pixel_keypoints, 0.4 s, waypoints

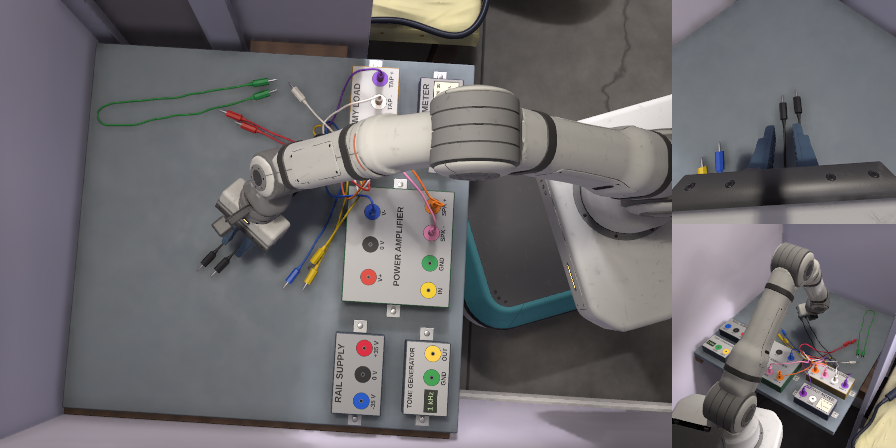R -169 33 1367, -38 49 78, -73 -68 7, 21. Base. Camera 1427, -1 -10 -100

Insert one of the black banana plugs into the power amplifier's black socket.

R405480520386551510371530510 B500500500
